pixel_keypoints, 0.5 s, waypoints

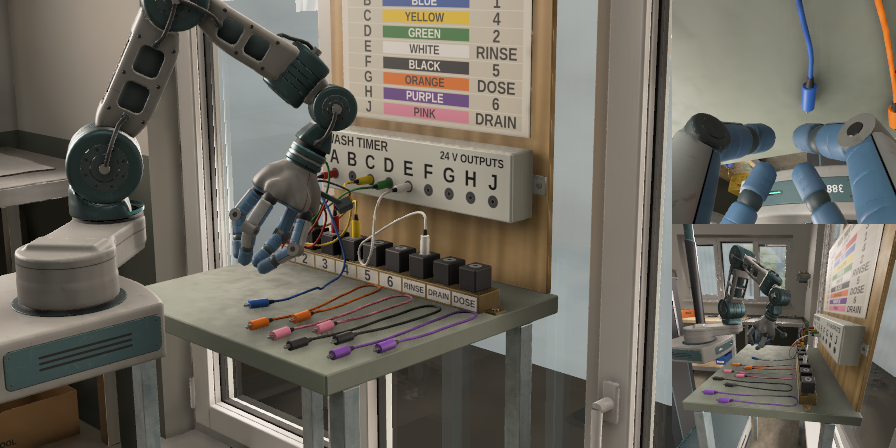R -128 49 1745, -47 88 9, -36 -10 -93, 27, tips 0 -23 158, 23 0 158, 0 23 157, -23 0 158. Base. Camera 523, -2 -97 -23

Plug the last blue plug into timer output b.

R462479497423576491411567491t500500500i500500500m500500500r500500500 B500500500
